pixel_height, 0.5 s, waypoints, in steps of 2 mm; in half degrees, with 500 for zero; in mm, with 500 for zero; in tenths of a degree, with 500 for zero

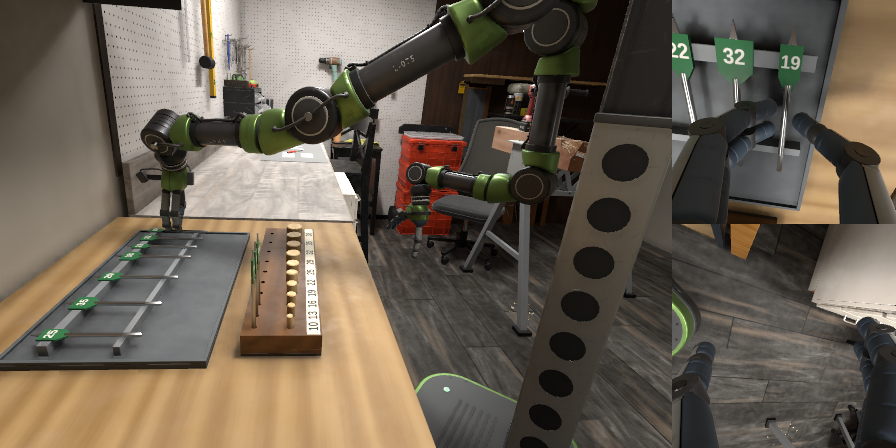R 262 486 1235, -28 93 26, -45 -36 82, 126, tips 0 -75 146, 12 74 147, -12 74 147. L -375 341 884, -4 100 -9, -9 9 99, 15, tips 0 17 146, 12 -15 147, -12 -15 147. Base. Camera 1177, 2 34 94, 100 -6 0

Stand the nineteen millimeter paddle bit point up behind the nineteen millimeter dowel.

R402238346i500500500m500500500 L175227413500500500501i500500500m500501500 B500500500
